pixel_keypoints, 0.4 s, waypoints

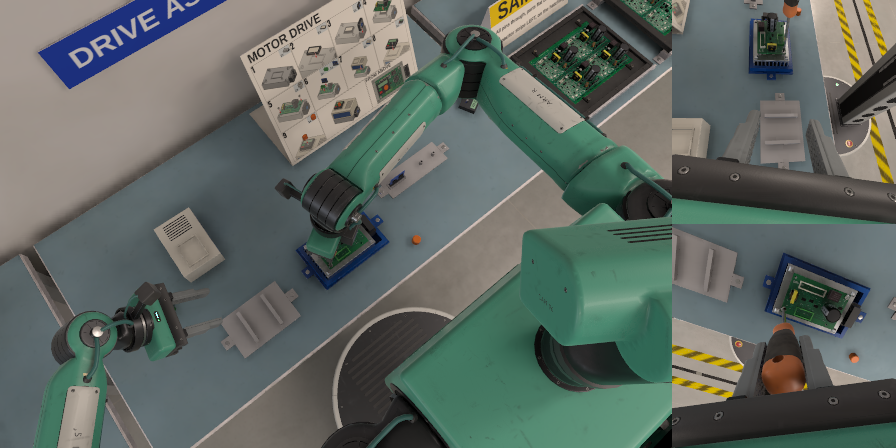R -10 36 898, -2 35 94, 37 -87 33, 32. L -227 149 838, 64 -9 76, 46 84 -29, 48. Base. Camera 1064, 1 -34 -94

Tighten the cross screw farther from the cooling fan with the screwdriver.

R494492494490537498496514491 L308648500379649501365599501 B500500500
